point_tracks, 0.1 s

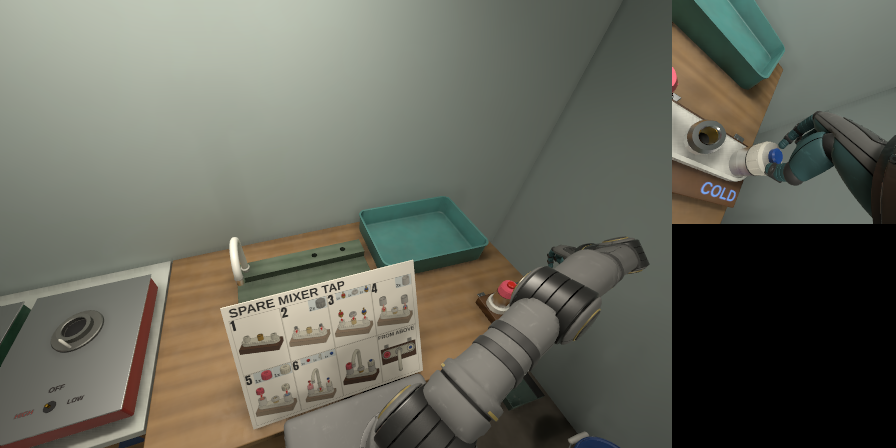R 604 129 775, 20 72 67, 0 -68 73, 16, tips 13 21 104, 13 60 105, 6 38 53. Base. Camera 761, 0 -73 -68
0: (570.2, 240.1, 0.695)
1: (558.3, 275.0, 0.761)
2: (550.9, 264.6, 0.788)
3: (0.013, 0.021, 0.104)
4: (0.013, 0.060, 0.105)
5: (0.006, 0.038, 0.053)
base: (0.000, 0.000, 0.000)

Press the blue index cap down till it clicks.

0: (573.7, 239.1, 0.692)
1: (559.0, 274.1, 0.760)
2: (551.7, 263.7, 0.786)
3: (0.013, 0.020, 0.104)
4: (0.013, 0.058, 0.105)
5: (0.006, 0.038, 0.058)
